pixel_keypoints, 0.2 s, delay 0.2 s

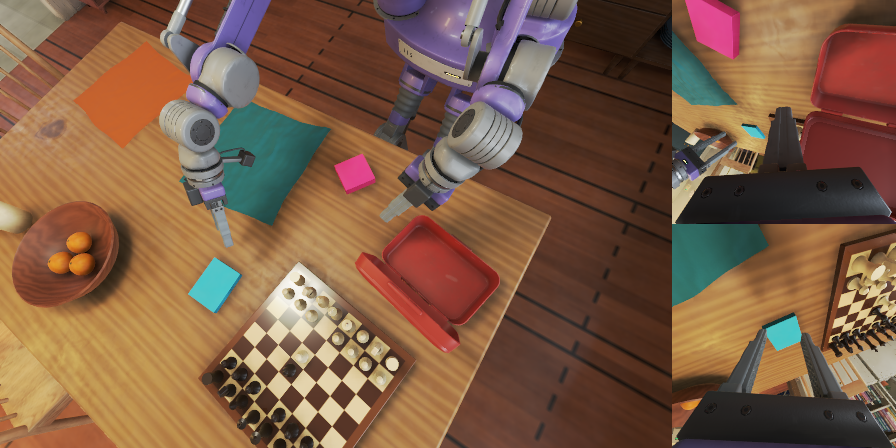R -236 18 678, -1 74 68, 51 58 -63, 48. L 101 -18 627, -41 42 81, 73 69 1, 0. Camera 711, -14 -34 -93

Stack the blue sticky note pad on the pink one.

R379475546377526526393552545 L573450552544505539537490546
